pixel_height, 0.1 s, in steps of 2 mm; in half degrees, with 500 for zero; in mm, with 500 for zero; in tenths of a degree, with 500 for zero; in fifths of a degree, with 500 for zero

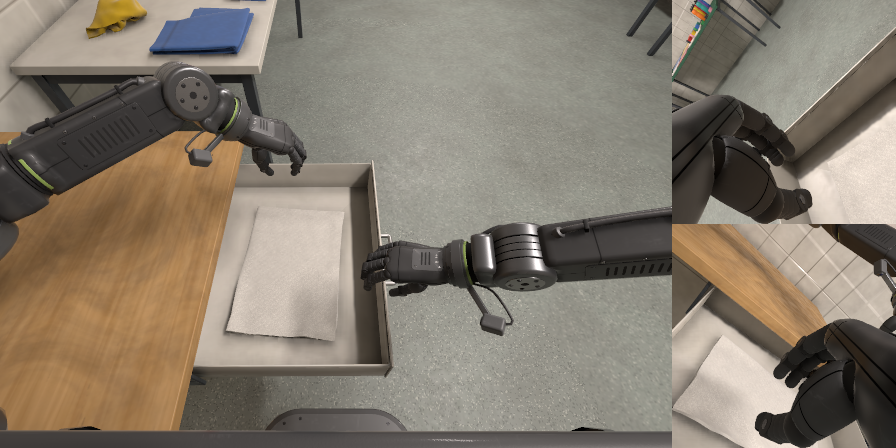R 74 481 210, -36 93 7, -91 -37 16, 31, tips 13 18 104, 18 62 105, 4 63 105, -10 63 102, -23 65 92. L -98 423 413, 2 99 15, -99 4 -10, 30, tips 12 -18 105, 17 -60 105, 3 -61 106, -10 -61 102, -23 -62 92. Base. Head 0 55. Camera 1334, 0 82 57, 100 0 0

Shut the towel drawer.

R394286427501502505489t500505499i500496500m500497500r500498500l500498500 L265167465499494497499t500500500i500501500m500500500r500500500l500500500 B500500500 E500500
